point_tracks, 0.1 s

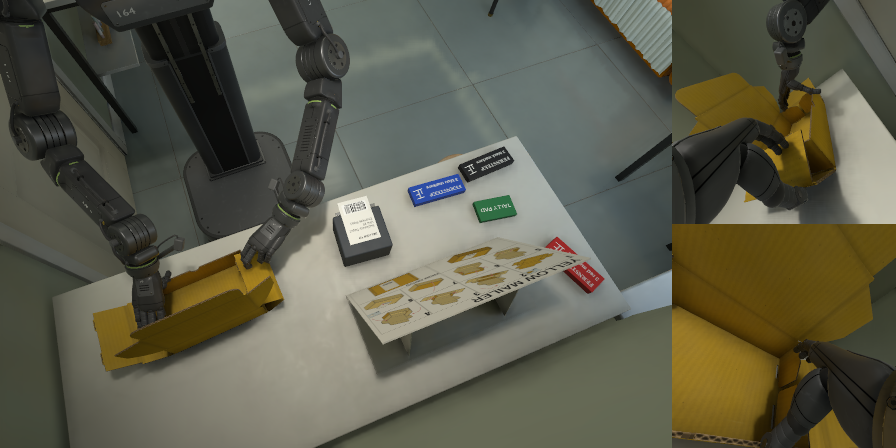R -382 184 923, 0 44 90, 10 89 -44, 81, tips 12 -31 89, 18 110 90, 3 110 91, -11 111 88, -26 105 70. L -183 74 954, -26 62 74, 61 -48 62, 52, tips 13 -7 104, 20 -72 105, 5 -72 105, -8 -33 55, -18 -33 50. Base. Camera 1740, 0 -39 -92
0: (144.8, 288.4, 0.815)
1: (168.9, 282.8, 0.945)
2: (165.2, 326.2, 0.901)
3: (0.012, -0.031, 0.089)
4: (0.018, 0.110, 0.090)
5: (0.003, 0.110, 0.091)
6: (-0.011, 0.111, 0.088)
7: (-0.026, 0.105, 0.070)
10: (263.7, 222.4, 0.866)
11: (268.0, 246.4, 0.977)
12: (245.6, 262.6, 0.932)
13: (0.013, -0.007, 0.104)
14: (0.020, -0.072, 0.105)
15: (0.005, -0.072, 0.105)
16: (-0.008, -0.033, 0.055)
17: (-0.018, -0.033, 0.050)
base: (0.000, 0.000, 0.000)

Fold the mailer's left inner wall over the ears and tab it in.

0: (147.1, 288.8, 0.822)
1: (170.7, 283.4, 0.952)
2: (166.6, 326.6, 0.907)
3: (0.020, -0.032, 0.089)
4: (0.017, 0.110, 0.089)
5: (0.003, 0.109, 0.092)
6: (-0.011, 0.111, 0.087)
7: (-0.026, 0.106, 0.069)
10: (267.6, 222.0, 0.874)
11: (269.8, 247.6, 0.983)
12: (247.0, 264.6, 0.930)
13: (0.013, -0.004, 0.104)
14: (0.020, -0.076, 0.105)
15: (0.005, -0.075, 0.105)
16: (-0.008, -0.034, 0.056)
17: (-0.018, -0.033, 0.049)
